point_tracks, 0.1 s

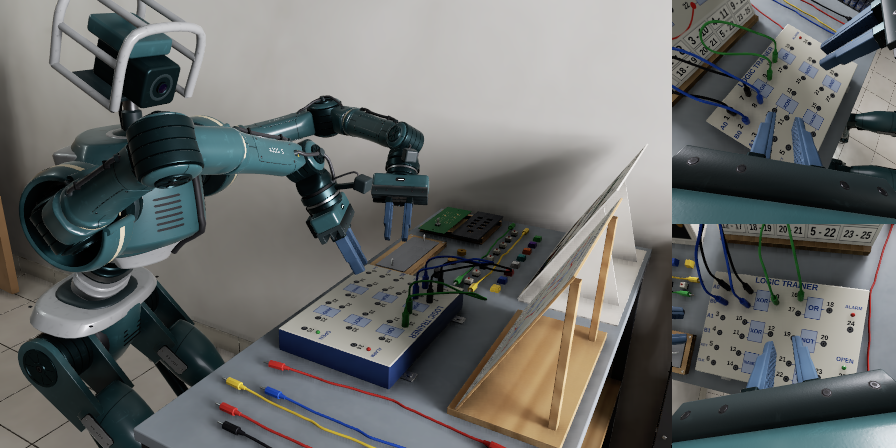R 40 70 1102, 47 85 24, -17 35 -92, 22. L 118 19 1209, -12 93 -34, -98 -6 19, 22. Base. Camera 600, 0 -93 -36
0: (325.7, 204.4, 1.074)
1: (359.1, 257.1, 1.122)
2: (355.8, 266.9, 1.083)
10: (400.5, 177.4, 1.250)
11: (384.5, 232.2, 1.213)
12: (406.1, 233.6, 1.206)
base: (0.000, 0.000, 0.000)

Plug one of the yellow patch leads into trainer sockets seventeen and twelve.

0: (315.6, 199.7, 1.038)
1: (341.9, 257.9, 1.089)
2: (336.4, 268.0, 1.051)
10: (376.2, 176.4, 1.229)
11: (362.5, 232.8, 1.191)
12: (384.5, 233.6, 1.186)
